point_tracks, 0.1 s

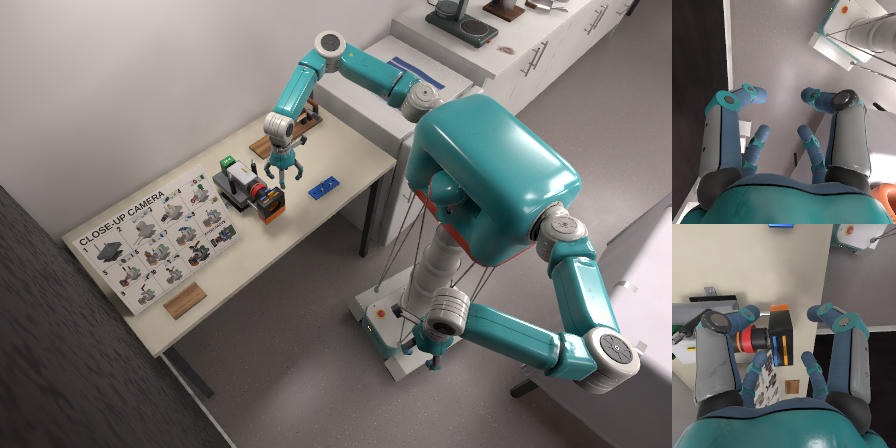R -169 -156 1367, -3 58 82, -3 82 -58, 69, tips 0 -42 124, 41 0 124, 0 40 124, -39 0 123. L 200 281 947, -4 56 83, -24 -81 54, 53, tips 0 33 123, 33 0 123, 0 -33 123, -33 0 123. Base. Camera 2064, 4 -56 -83
0: (280.6, 149.1, 1.269)
1: (284.8, 165.5, 1.393)
2: (282.2, 185.8, 1.342)
3: (0.000, -0.042, 0.124)
4: (0.041, 0.000, 0.124)
5: (0.000, 0.040, 0.124)
6: (-0.039, 0.000, 0.123)
10: (435.4, 328.3, 0.848)
11: (417.3, 331.5, 0.967)
12: (428.5, 362.6, 0.928)
13: (0.000, 0.033, 0.123)
14: (0.033, 0.000, 0.123)
15: (0.000, -0.033, 0.123)
16: (-0.033, 0.000, 0.123)
base: (0.000, 0.000, 0.000)

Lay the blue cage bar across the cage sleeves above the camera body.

0: (292.7, 147.4, 1.307)
1: (296.0, 160.6, 1.438)
2: (293.2, 186.1, 1.373)
3: (0.000, -0.054, 0.123)
4: (0.054, 0.000, 0.123)
5: (0.000, 0.054, 0.123)
6: (-0.053, 0.000, 0.123)
10: (435.3, 328.4, 0.848)
11: (417.2, 331.6, 0.967)
12: (428.4, 362.7, 0.927)
14: (0.032, 0.000, 0.123)
